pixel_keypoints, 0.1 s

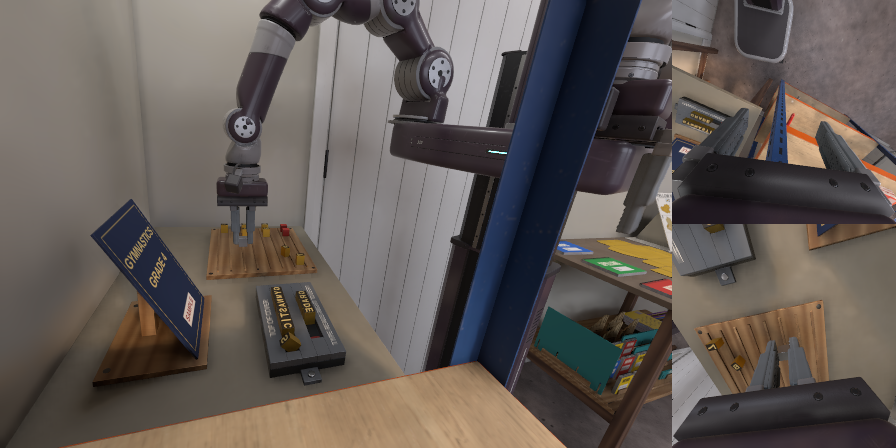R -196 27 640, -9 95 31, -95 1 -31, 17. L 254 -20 332, -11 95 30, 60 30 -74, 94. Base. Camera 1166, 11 -95 -30

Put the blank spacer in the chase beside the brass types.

R415442430425529435410531437 L769296499 B500500500
